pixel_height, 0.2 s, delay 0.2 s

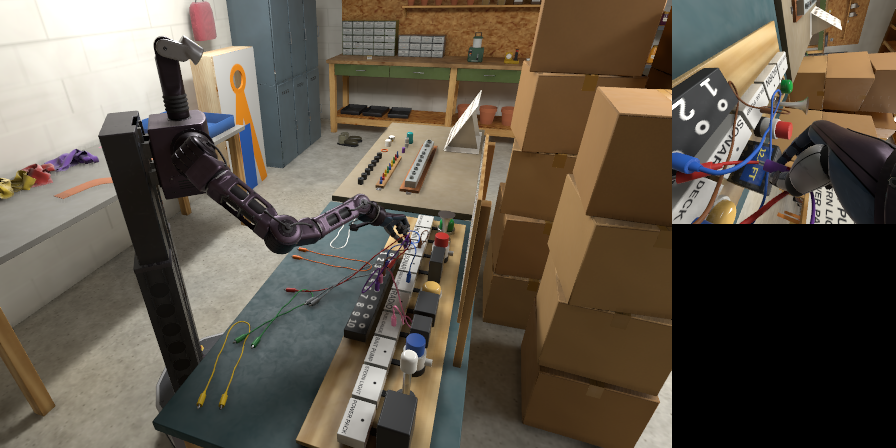R 207 700 1101, 57 70 -44, 62 -1 79, 2, tips 13 29 105, 13 50 105, 5 38 52, -9 35 47, -18 35 43. Base. Camera 838, -1 50 87, 100 2 0

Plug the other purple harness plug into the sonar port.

R413249095491503491498t502518493i503483493m500500500r500500500l500500500 B500500500
